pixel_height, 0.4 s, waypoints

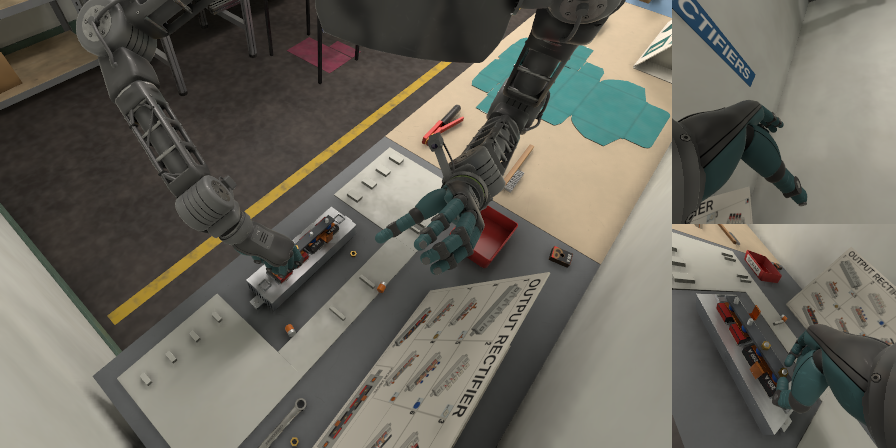R -103 736 416, 0 100 -1, 98 0 -21, 10, tips 17 29 107, 17 65 108, 6 43 73, -10 40 65. L 92 411 270, -82 15 -55, -27 75 61, 96, tips 15 12 123, 21 -106 124, 4 -106 125, -13 -107 122. Base. Camera 805, 2 81 58, 100 -3 0

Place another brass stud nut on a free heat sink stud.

R276264076500499500499t500500500i500500500m500500501r500500501 L401240395500500500500m500500500 B500500500
